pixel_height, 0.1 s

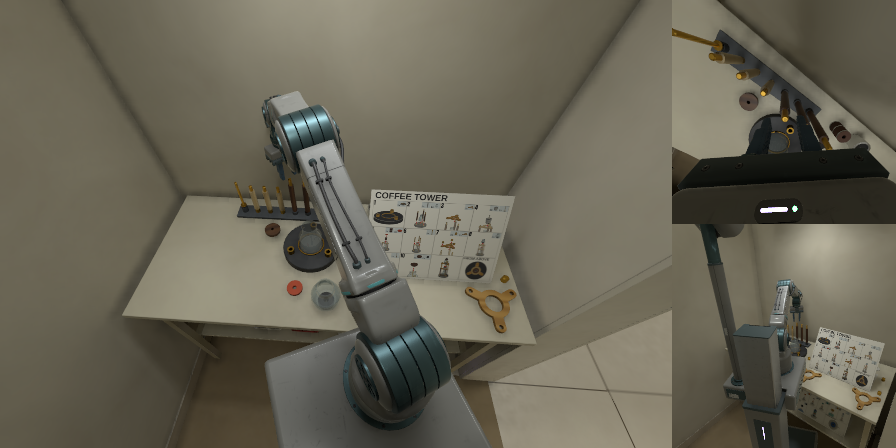R -163 641 725, 0 100 0, 78 0 62, 36. Base. Head -19 52. Camera 861, 0 79 62, 100 0 0

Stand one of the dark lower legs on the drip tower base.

R289179188500499499500 B500500500
